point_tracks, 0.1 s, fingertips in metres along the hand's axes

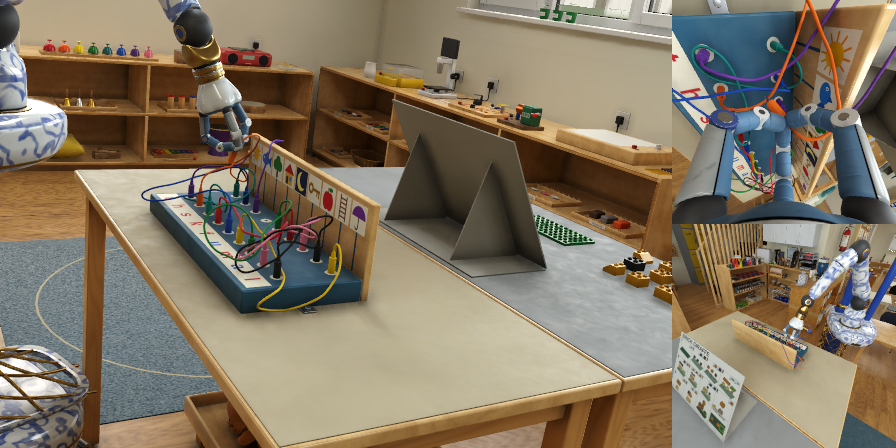R -203 -149 1551, 28 90 34, 96 -23 -18, 1, tips 0 -7 130, 9 4 133, -8 4 133. Base. Camera 1244, 12 -95 -30
0: (215.1, 92.9, 1.510)
1: (230.0, 150.8, 1.553)
2: (239.9, 148.2, 1.549)
3 thumb: (0.000, -0.007, 0.130)
4 index: (0.009, 0.004, 0.133)
5 middle: (-0.008, 0.004, 0.133)
base: (0.000, 0.000, 0.000)

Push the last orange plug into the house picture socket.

0: (217.4, 105.0, 1.471)
1: (242.0, 161.9, 1.507)
2: (250.9, 157.8, 1.503)
3 thumb: (0.000, -0.003, 0.128)
4 index: (-0.001, 0.000, 0.125)
5 middle: (0.001, -0.001, 0.125)
